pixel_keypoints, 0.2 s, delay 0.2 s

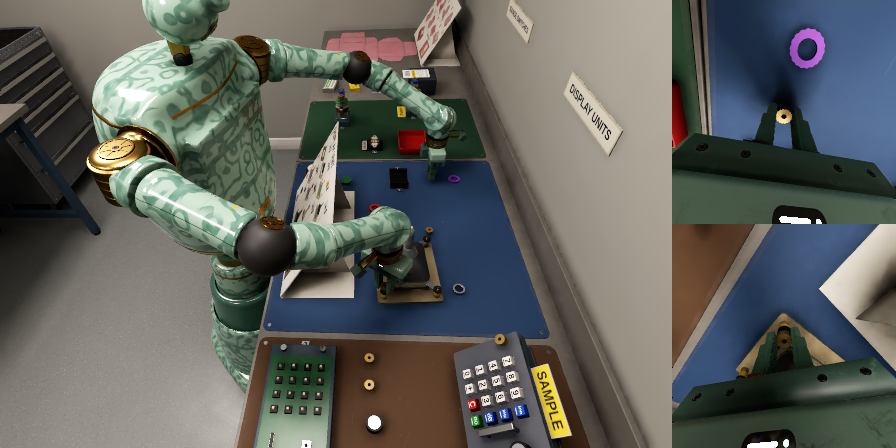R 118 151 943, 5 70 71, -79 -41 46, 20. L 319 -168 1297, 5 70 72, -1 72 -70, 20. Base. Camera 848, -5 -70 -71

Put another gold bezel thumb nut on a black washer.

R549544500553596502541586498 L599382446594434452592424447 B500500500
